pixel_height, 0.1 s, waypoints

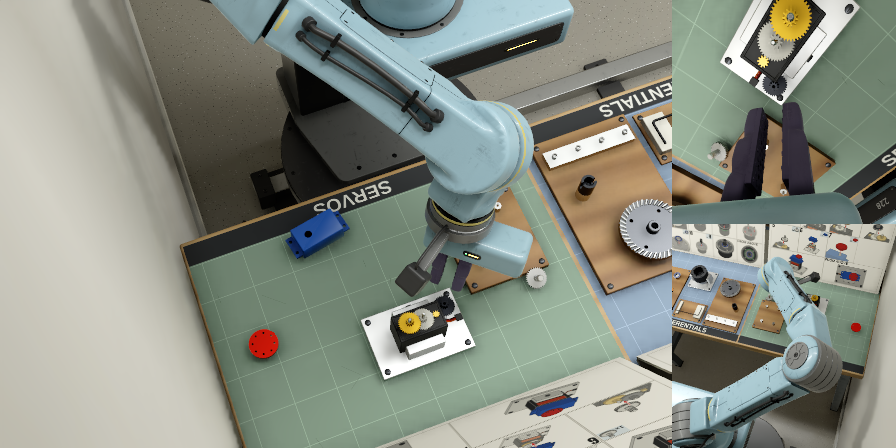R 85 892 347, -12 95 -28, -93 -1 36, 13. Camera 965, -3 91 42, 100 4 0

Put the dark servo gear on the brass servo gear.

R445273063503496499500
